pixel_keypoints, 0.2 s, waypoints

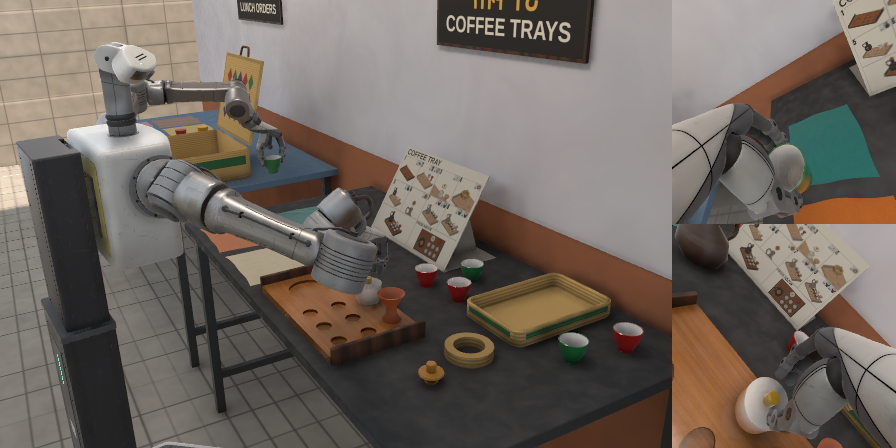R 84 120 1699, 6 94 34, 70 -28 66, 41, tips 14 23 134, 26 79 136, 7 79 136, -11 44 71. L -213 -214 2217, 5 93 36, -70 29 -65, 49, tips 13 -17 134, 26 -81 136, 7 -83 135, -11 -47 60. Base. Camera 828, -4 -93 -36

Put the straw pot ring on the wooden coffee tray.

R532485490523558486543544494t498489500i500511500m500511500r500500500 L433351500430406502441401498t503490499i499504499m500505499r500500500 B500500500
